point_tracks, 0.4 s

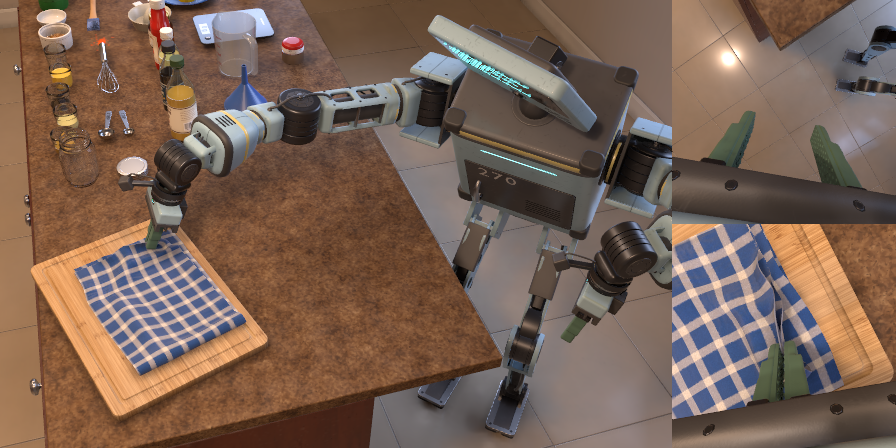R -387 37 1736, -37 76 54, -33 -65 68, 4. L 429 177 1493, -21 65 73, 47 -58 66, 60. Camera 1273, 3 -73 -68
0: (165.4, 196.2, 1.672)
1: (151.6, 244.3, 1.728)
2: (149.5, 236.8, 1.744)
10: (603.2, 281.3, 1.405)
11: (579.4, 306.7, 1.519)
12: (566.8, 336.1, 1.466)

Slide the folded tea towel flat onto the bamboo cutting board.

0: (164.8, 188.8, 1.682)
1: (150.9, 236.2, 1.740)
2: (149.2, 229.9, 1.753)
10: (603.2, 281.4, 1.405)
11: (579.4, 306.9, 1.519)
12: (566.9, 336.1, 1.466)
